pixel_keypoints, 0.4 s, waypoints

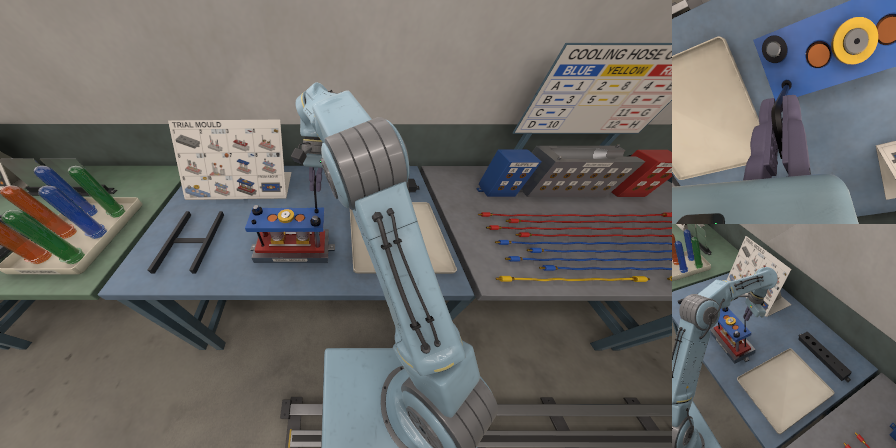R -59 -103 611, -6 93 37, -99 -10 8, 5. Base. Head 0 47. Camera 617, 0 -68 -73

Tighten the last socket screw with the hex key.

R479376505480445505474445505 B500500500 E499500
